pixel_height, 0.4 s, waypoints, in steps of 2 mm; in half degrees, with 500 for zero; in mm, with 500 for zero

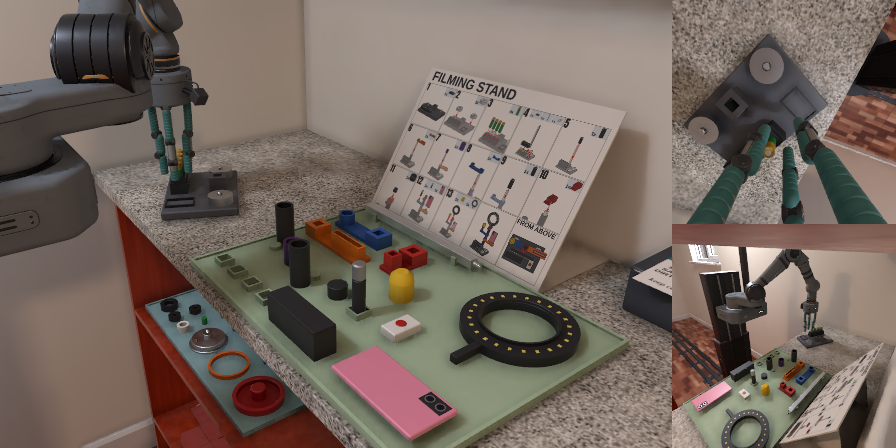R -327 426 1165, 0 100 0, 16 0 -99, 39. Camera 1386, 0 43 90, 100 1 0

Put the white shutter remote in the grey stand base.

R193174492500522499510
